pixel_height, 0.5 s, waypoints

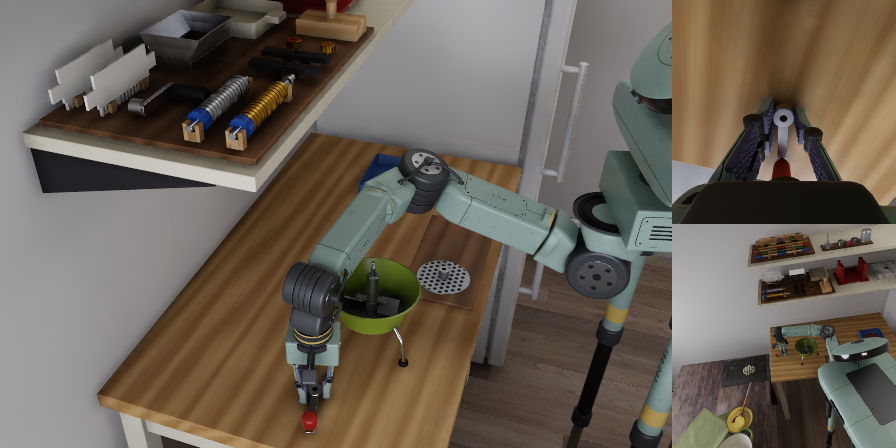R -34 923 826, 1 99 11, 100 0 -6, 24. Base. Camera 945, 0 57 82, 100 0 0

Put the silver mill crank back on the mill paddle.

R314379040501500500476
